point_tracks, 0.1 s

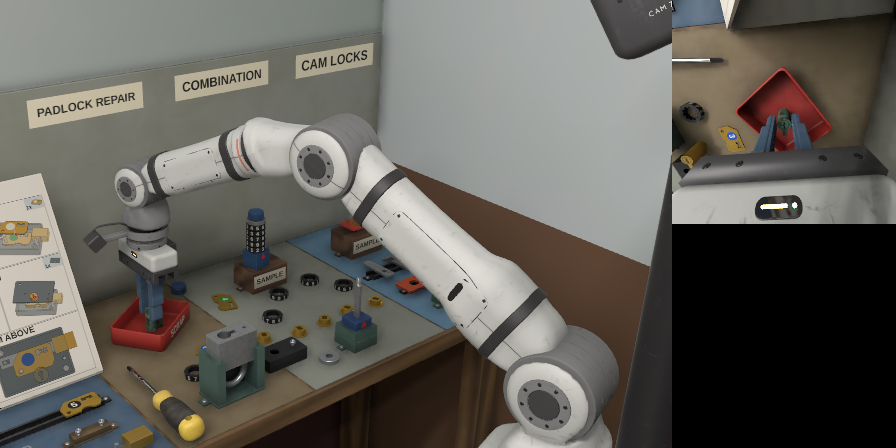R -305 140 1497, -3 92 40, -66 -32 68, 22. Base. Camera 792, 3 -91 -41
0: (146.1, 241.8, 1.449)
1: (156.5, 312.7, 1.483)
2: (143.5, 303.0, 1.511)
base: (0.000, 0.000, 0.000)

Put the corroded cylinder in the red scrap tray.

0: (145.9, 242.3, 1.450)
1: (157.4, 313.9, 1.481)
2: (142.4, 302.7, 1.514)
